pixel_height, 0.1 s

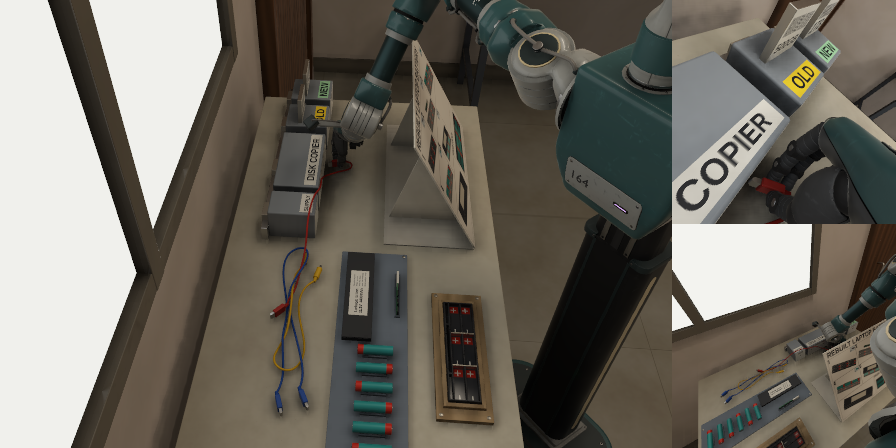R 15 986 1188, -7 100 -1, -11 0 99, 4, tips 16 36 124, 24 54 125, 6 56 125, -10 43 56, -22 42 51. Base. Camera 1012, 0 71 70, 100 -1 0

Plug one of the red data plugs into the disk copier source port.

R341160026500506500496t501513495i498493497m499494497r500500500l501499501 B500500500
